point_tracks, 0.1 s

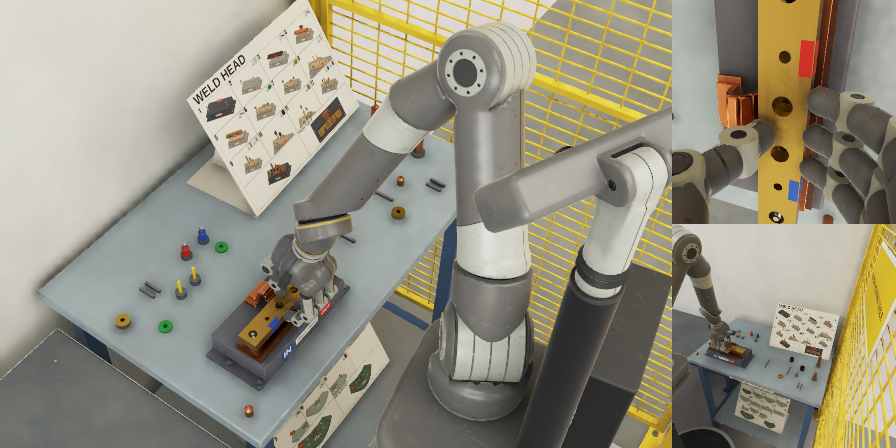R -85 129 1661, -23 50 83, 78 61 -15, 20, tips 0 -19 176, 30 25 178, 0 25 178, -30 25 178. Camera 1446, 0 -66 -75
0: (301.8, 262.7, 1.561)
1: (280.2, 286.4, 1.664)
2: (297.2, 300.0, 1.658)
3: (0.000, -0.019, 0.176)
4: (0.030, 0.025, 0.178)
5: (0.000, 0.025, 0.178)
6: (-0.030, 0.025, 0.178)

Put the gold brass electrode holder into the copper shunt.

0: (302.0, 263.6, 1.561)
1: (283.3, 289.6, 1.663)
2: (294.1, 298.2, 1.659)
3: (0.000, 0.010, 0.160)
4: (0.030, 0.011, 0.174)
5: (0.000, 0.012, 0.174)
6: (-0.030, 0.010, 0.173)
